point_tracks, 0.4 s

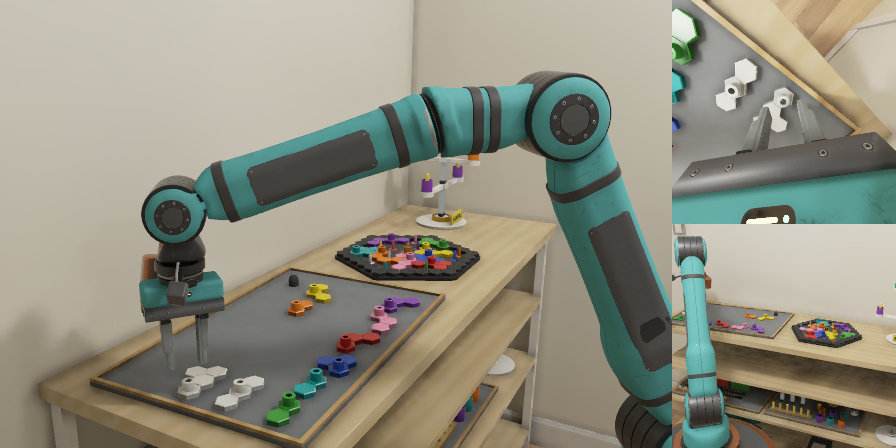R -220 196 960, 0 97 26, -92 10 -39, 36. Camera 511, 0 -97 -26
0: (180.1, 279.3, 0.929)
1: (204.0, 353.0, 0.971)
2: (165.8, 359.9, 0.950)

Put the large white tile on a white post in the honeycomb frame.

0: (181.2, 289.0, 0.933)
1: (204.9, 362.0, 0.975)
2: (167.0, 369.1, 0.954)
